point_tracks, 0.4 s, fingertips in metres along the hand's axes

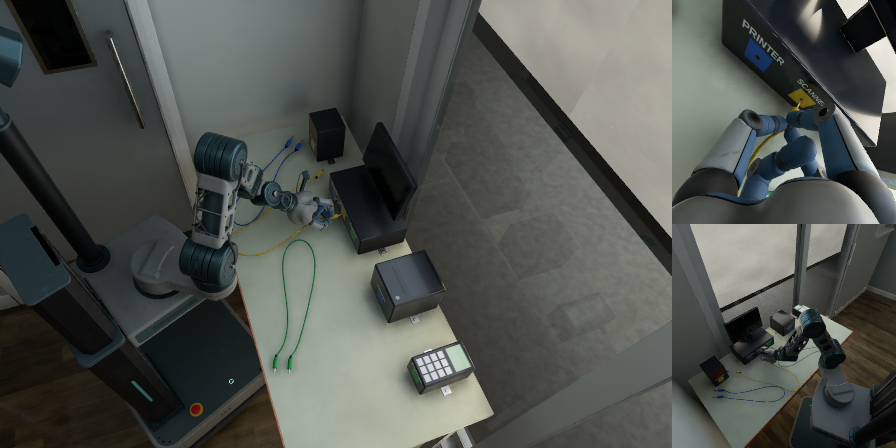R -32 -23 1556, 63 24 74, 31 80 -52, 2, tips 0 -7 156, 18 0 156, 0 13 155, 24 0 98. Base. Camera 2124, 5 -56 -83
0: (299.0, 206.0, 1.468)
1: (323.8, 213.2, 1.562)
2: (325.9, 218.6, 1.551)
3 thumb: (0.000, -0.007, 0.156)
4 index: (0.018, 0.000, 0.156)
5 middle: (0.000, 0.013, 0.155)
6 ring: (0.024, 0.000, 0.098)
base: (0.000, 0.000, 0.000)

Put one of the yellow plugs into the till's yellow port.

0: (300.5, 205.5, 1.470)
1: (325.8, 212.6, 1.563)
2: (327.7, 217.6, 1.553)
3 thumb: (0.000, -0.003, 0.153)
4 index: (0.015, 0.000, 0.155)
5 middle: (0.000, 0.005, 0.150)
6 ring: (0.023, 0.000, 0.098)
